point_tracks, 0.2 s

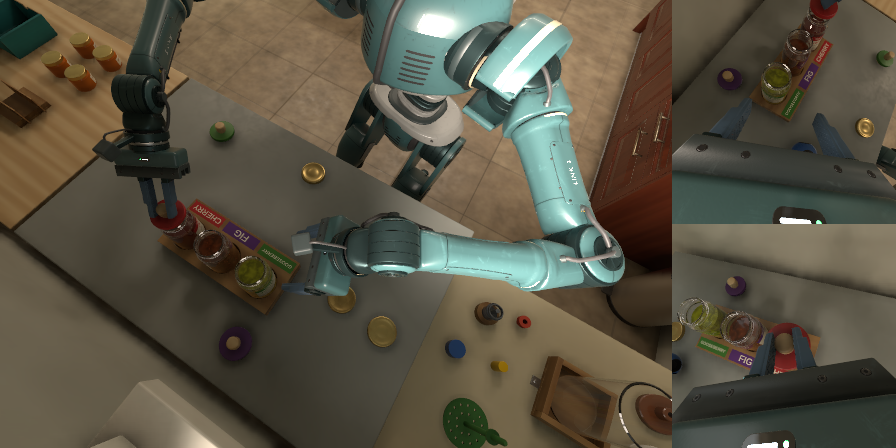R -339 -26 592, -6 90 42, -100 -5 -3, 24. L -67 63 525, -66 17 73, 20 -90 39, 86. Base. Camera 1571, 4 -39 -92
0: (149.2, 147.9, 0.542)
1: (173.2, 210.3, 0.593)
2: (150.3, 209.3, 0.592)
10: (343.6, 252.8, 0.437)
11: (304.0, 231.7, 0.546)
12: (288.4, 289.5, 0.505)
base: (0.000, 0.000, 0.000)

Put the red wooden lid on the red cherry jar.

0: (151.8, 150.9, 0.550)
1: (172.2, 212.1, 0.601)
2: (155.7, 211.4, 0.600)
10: (343.5, 253.0, 0.437)
11: (304.0, 231.9, 0.546)
12: (288.4, 289.7, 0.505)
